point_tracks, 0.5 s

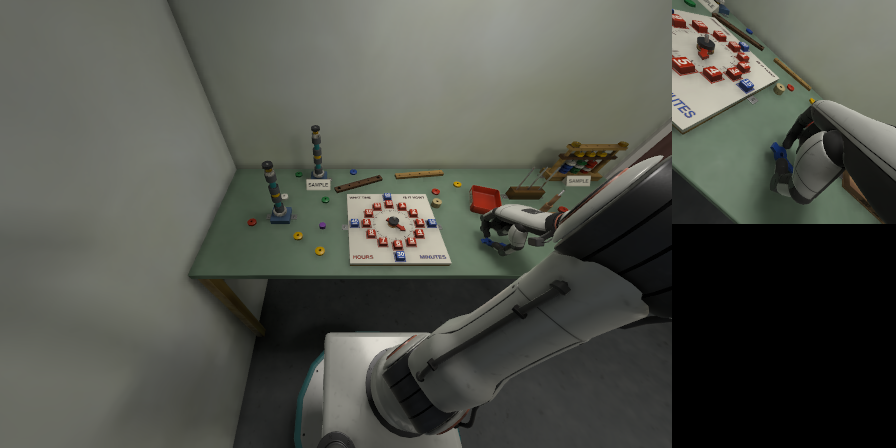R 507 58 739, -1 61 79, -19 -78 60, 10, tips 24 44 154, 25 87 157, 9 63 94, -15 60 84, -31 58 76. Base. Head 0 50. Camera 1410, 0 -64 -77
0: (511.8, 217.7, 0.644)
1: (491.4, 244.4, 0.730)
2: (486.0, 237.0, 0.748)
3: (0.024, 0.044, 0.154)
4: (0.025, 0.087, 0.157)
5: (0.009, 0.063, 0.094)
6: (-0.015, 0.060, 0.084)
7: (-0.031, 0.058, 0.076)
base: (0.000, 0.000, 0.000)
head: (-0.001, 0.873)

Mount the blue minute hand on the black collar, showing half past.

0: (496.5, 189.0, 0.641)
1: (476.6, 218.3, 0.729)
2: (475.1, 213.7, 0.741)
3: (0.025, 0.049, 0.153)
4: (0.026, 0.081, 0.154)
5: (0.009, 0.064, 0.090)
6: (-0.015, 0.061, 0.081)
7: (-0.030, 0.059, 0.074)
head: (0.002, 0.874)
